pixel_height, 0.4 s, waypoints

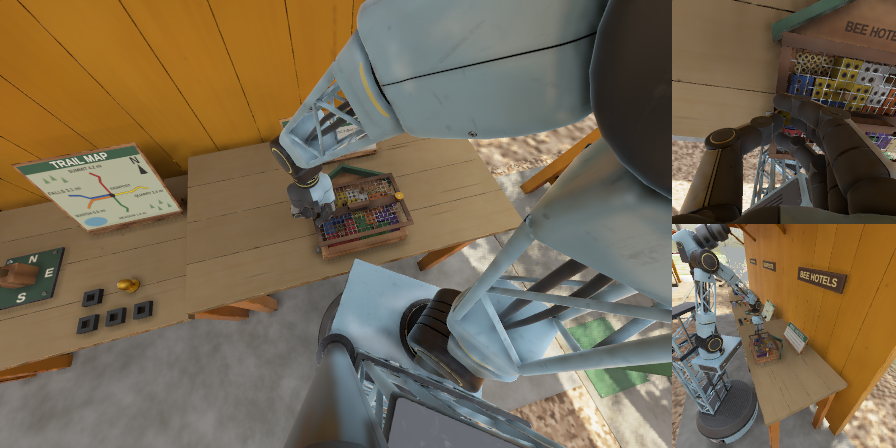R -60 611 318, 5 100 2, 94 -5 34, 8, tips 0 -12 171, 30 -5 173, 0 19 177, -30 -3 173. Base. Camera 760, 0 91 42, 100 0 0

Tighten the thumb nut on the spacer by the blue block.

R316212143500500499508t500489503i500524505m500504500r500520504 B500500500
